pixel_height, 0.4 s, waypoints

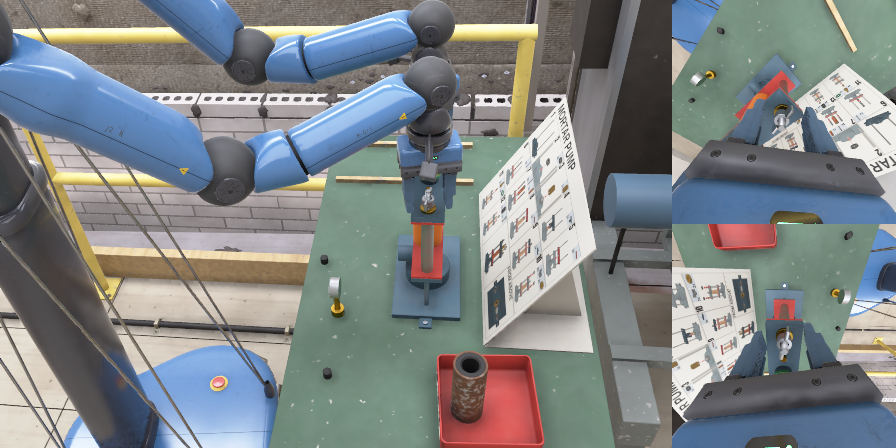R 94 762 854, 0 100 0, -100 0 -7, 53. L 112 762 1029, 0 100 0, 87 1 50, 53. Base. Camera 1048, -5 68 73, 100 8 0

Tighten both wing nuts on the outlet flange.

R411213286500474500500 L431123286500474499500 B500500500
